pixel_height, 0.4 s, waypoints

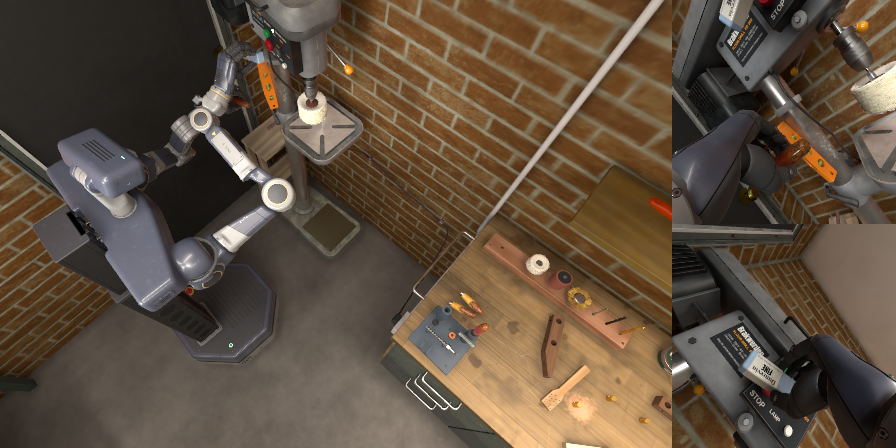R -263 801 936, 73 16 67, -14 -92 37, 24, tips 15 27 124, 22 66 125, 4 65 125, -12 64 122, -27 62 109. L -352 1036 984, 40 71 58, -40 70 -59, 17, tips 14 -30 124, 20 -61 126, 4 -61 126, -14 -60 121, -28 -56 109. Base. Camera 1295, -1 90 43, 100 1 0

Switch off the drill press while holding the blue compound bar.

R249055494500500500485t501533487i499482494m500490496r501495498l500501500 L239100259500500500485t502467486i500519493m501511495r501505498 B500500500
